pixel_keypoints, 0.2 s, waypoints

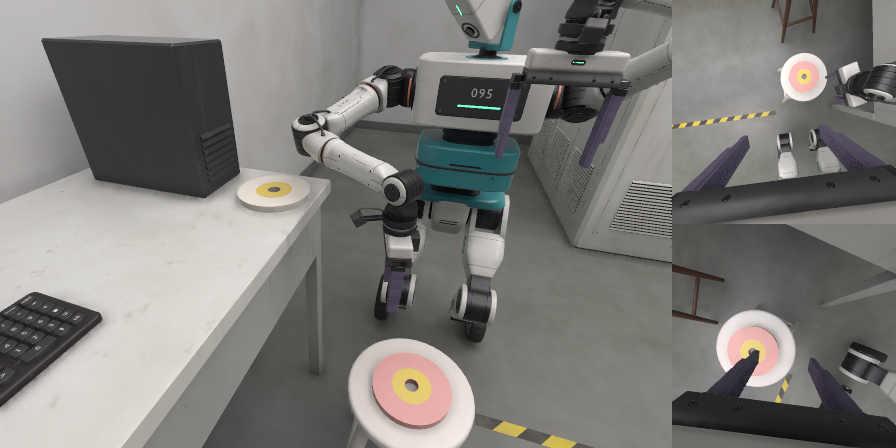R 125 153 777, -1 86 51, 6 -51 86, 90. L 367 -124 607, -1 85 52, -96 -17 24, 128. Camera 1191, 1 -85 -52

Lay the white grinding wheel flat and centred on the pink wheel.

R551500488547591491547546491 L728288500659388500750402500
